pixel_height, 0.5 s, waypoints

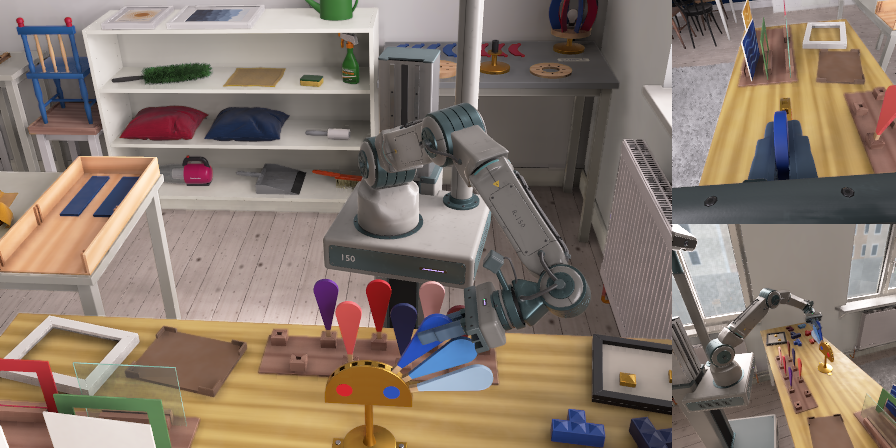R 115 764 939, -91 40 10, 11 1 99, 7. Base. Camera 1025, -2 51 86, 100 4 0

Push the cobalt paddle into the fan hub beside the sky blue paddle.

R421337253500500499493 B500500501
